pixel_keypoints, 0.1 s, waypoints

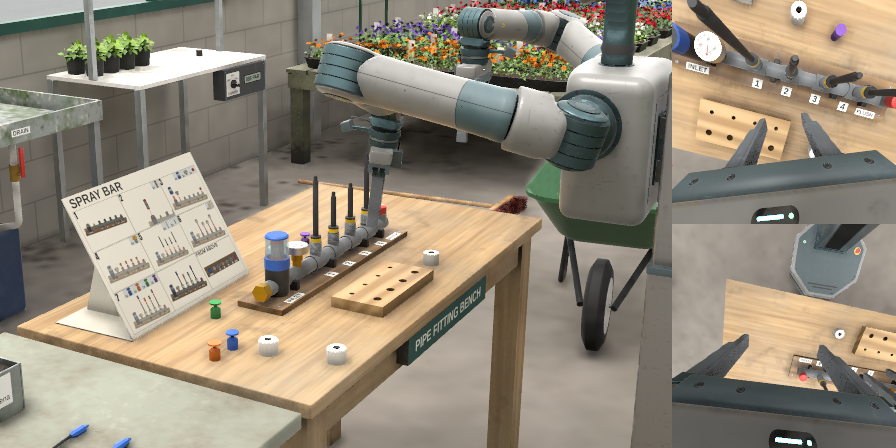R 327 -224 2554, 0 95 31, -44 27 -86, 128. L 83 -16 2354, -12 94 32, 10 -31 94, 64. Base. Camera 842, 0 -95 -31

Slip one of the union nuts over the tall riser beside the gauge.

R636287500643352500623370500 L538434466524504465532522464 B501499500
